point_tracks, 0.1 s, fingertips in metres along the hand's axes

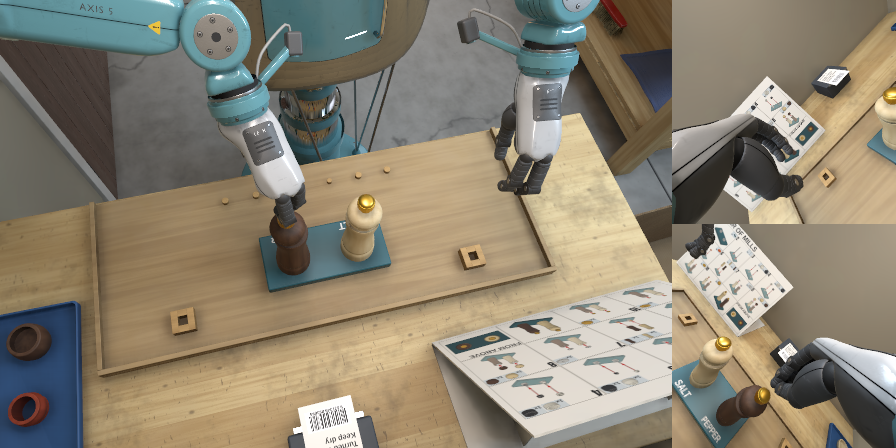R -68 -29 638, -4 41 91, 44 83 -36, 0, tips 15 49 121, 24 52 125, 6 55 124. L 228 -75 669, -4 41 91, -13 -91 40, 31, tips 15 -24 124, 24 -70 125, 7 -70 125. Base. Camera 819, 4 -41 -91
0: (274.9, 148.6, 0.529)
1: (278.6, 193.7, 0.642)
2: (284.9, 206.4, 0.635)
3 thumb: (0.015, 0.049, 0.121)
4 index: (0.024, 0.052, 0.125)
5 middle: (0.006, 0.055, 0.124)
10: (542.9, 111.5, 0.559)
11: (500.2, 150.4, 0.679)
12: (510.6, 183.3, 0.659)
13 thumb: (0.015, -0.024, 0.124)
14 index: (0.024, -0.070, 0.125)
15 middle: (0.007, -0.070, 0.125)
base: (0.000, 0.000, 0.000)

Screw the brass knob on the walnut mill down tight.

0: (277.1, 149.1, 0.529)
1: (279.3, 192.6, 0.643)
2: (287.9, 208.4, 0.634)
3 thumb: (0.015, 0.034, 0.123)
4 index: (0.025, 0.063, 0.126)
5 middle: (0.006, 0.064, 0.125)
10: (542.9, 111.3, 0.560)
11: (500.2, 150.1, 0.679)
12: (510.6, 183.2, 0.659)
13 thumb: (0.016, -0.024, 0.125)
